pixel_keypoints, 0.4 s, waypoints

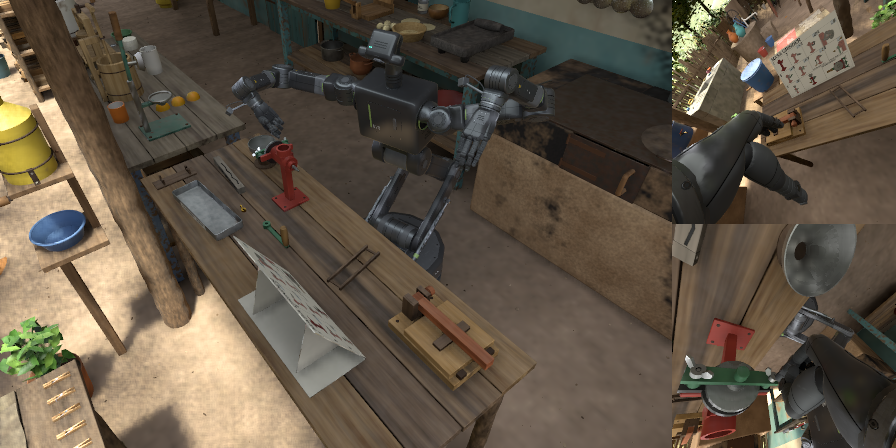R -229 -349 1821, 61 71 -36, 21 29 93, 0, tips 21 44 80, 18 47 124, 6 44 75, -10 40 66, -22 39 60. L 386 -201 1345, 5 74 67, 62 -55 56, 96, tips 15 12 123, 21 -106 124, 4 -106 125, -13 -107 122, -28 -104 102. Base. Camera 1171, -5 -74 -67

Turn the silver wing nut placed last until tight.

R427340491443367492444371492t500500500i499502501m500500500r500500500l500500501 L637341500t500500500 B499500500
